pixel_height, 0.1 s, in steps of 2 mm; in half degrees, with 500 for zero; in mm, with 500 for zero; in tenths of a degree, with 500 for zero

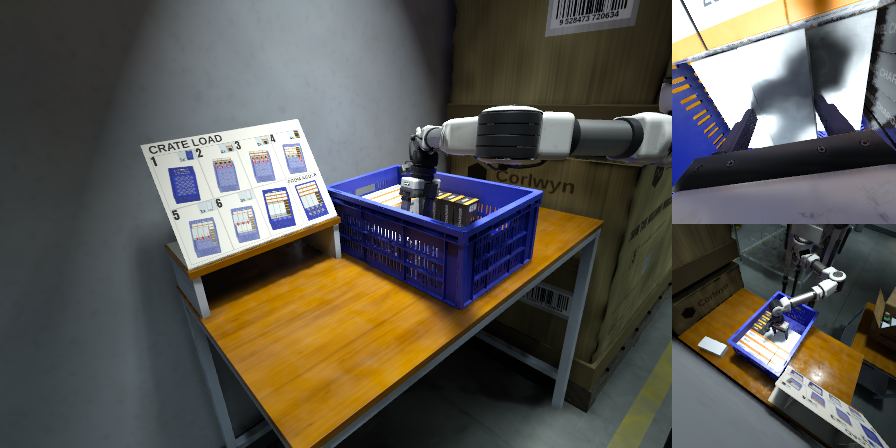R 185 397 923, -18 97 -13, 77 22 59, 80. Base. Camera 1327, -3 39 92, 100 9 0

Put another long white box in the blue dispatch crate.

R412221465500500500499 B500500500
